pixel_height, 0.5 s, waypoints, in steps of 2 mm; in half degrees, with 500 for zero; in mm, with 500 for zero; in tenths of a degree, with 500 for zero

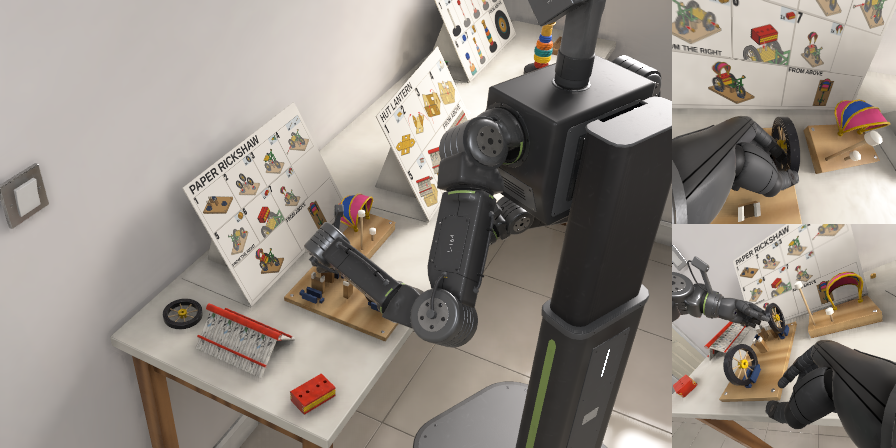R 222 1131 1338, -46 43 -78, -81 15 56, 10, tips 13 24 104, 13 55 105, 5 37 62, -8 34 55, -18 33 50. L 16 1116 1367, 63 57 52, 78 -47 -42, 0, tips 13 -31 104, 13 -48 105, 6 -38 52, -9 -36 47, -18 -35 43. Base. Camera 1984, 0 60 80, 100 0 0

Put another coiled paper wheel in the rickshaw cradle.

R439266426500500500501t501500500i500500500m500500499r500500500l500500499 L343255431499500500500t501487495i502513495m500500500r500501500l500500500 B500500500
